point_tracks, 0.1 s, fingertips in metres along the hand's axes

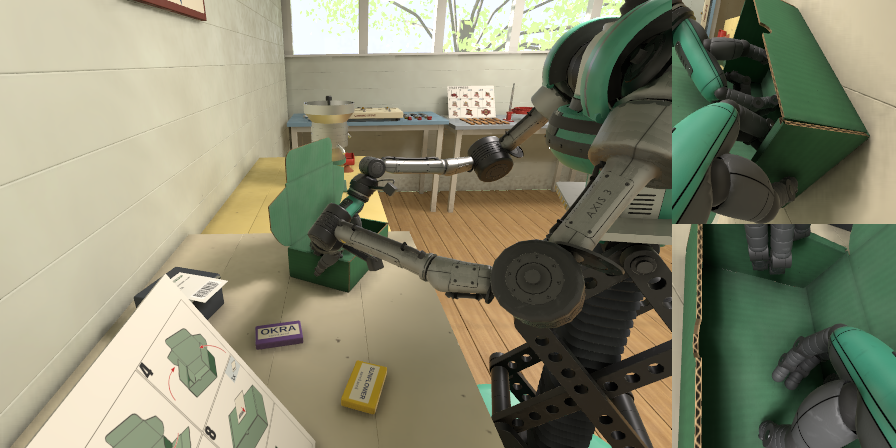R 28 67 984, 10 89 44, -87 30 -40, 36, tips 15 21 125, 23 71 125, 7 72 125, -10 40 66, -21 39 60. L -35 104 849, -40 71 58, -39 44 -81, 5, tips 13 -41 122, 23 -60 124, 7 -60 125, -10 -43 56, -22 -42 51. Base. Camera 470, -1 -92 -40
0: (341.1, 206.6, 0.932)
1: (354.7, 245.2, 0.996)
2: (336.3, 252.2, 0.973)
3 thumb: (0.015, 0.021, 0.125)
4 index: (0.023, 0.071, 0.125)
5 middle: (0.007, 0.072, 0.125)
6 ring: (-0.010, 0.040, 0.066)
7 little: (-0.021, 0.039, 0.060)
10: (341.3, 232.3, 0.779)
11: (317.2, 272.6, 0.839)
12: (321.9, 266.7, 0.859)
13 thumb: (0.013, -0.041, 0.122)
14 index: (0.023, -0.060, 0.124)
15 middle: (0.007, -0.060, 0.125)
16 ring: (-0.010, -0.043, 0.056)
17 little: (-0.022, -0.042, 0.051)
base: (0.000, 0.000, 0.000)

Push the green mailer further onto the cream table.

0: (341.8, 207.9, 0.937)
1: (356.2, 245.8, 1.002)
2: (336.7, 253.4, 0.978)
4 index: (0.024, 0.076, 0.126)
5 middle: (0.007, 0.074, 0.126)
6 ring: (-0.010, 0.041, 0.065)
10: (341.1, 233.9, 0.783)
11: (317.6, 273.7, 0.843)
12: (321.4, 268.8, 0.860)
13 thumb: (0.016, -0.054, 0.117)
14 index: (0.022, -0.059, 0.123)
15 middle: (0.006, -0.049, 0.121)
16 ring: (-0.010, -0.044, 0.056)
17 little: (-0.021, -0.042, 0.051)
base: (0.000, -0.001, 0.001)
